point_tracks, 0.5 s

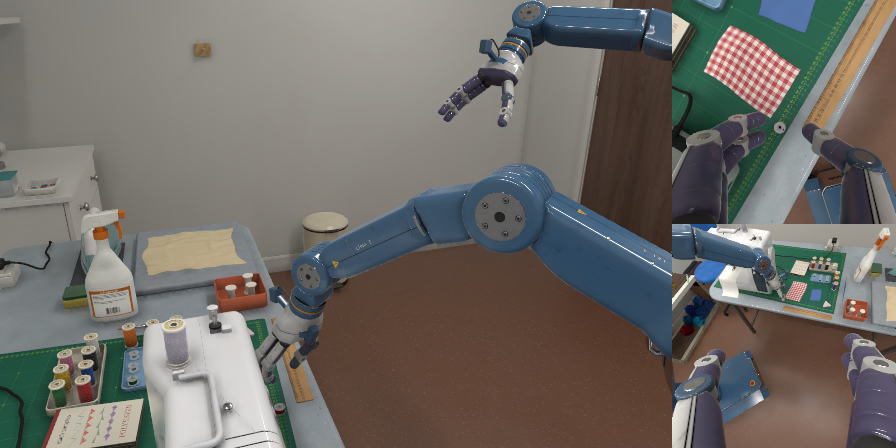R 279 -220 1109, -54 83 -12, -58 -26 78, 126, tips 0 -75 146, 12 74 147, -12 74 147. L -96 257 987, -31 80 51, 74 -14 66, 40, tips 0 29 146, 12 -28 146, -12 -28 146. Camera 1433, -1 -93 -37
0: (502.3, 67.4, 1.124)
1: (502.1, 118.6, 1.053)
2: (446.3, 111.2, 1.166)
3: (0.000, -0.075, 0.146)
4: (0.012, 0.074, 0.147)
5: (-0.012, 0.074, 0.147)
10: (299.7, 318.2, 0.925)
11: (294.6, 360.5, 1.006)
12: (268.0, 370.8, 0.967)
13: (0.000, 0.029, 0.146)
14: (0.012, -0.028, 0.146)
15: (-0.012, -0.028, 0.146)

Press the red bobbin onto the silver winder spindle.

0: (502.6, 67.3, 1.124)
1: (502.3, 118.6, 1.052)
2: (446.6, 111.1, 1.166)
10: (296.5, 334.6, 0.928)
11: (291.4, 375.3, 1.009)
12: (264.7, 386.2, 0.970)
13: (0.000, 0.029, 0.145)
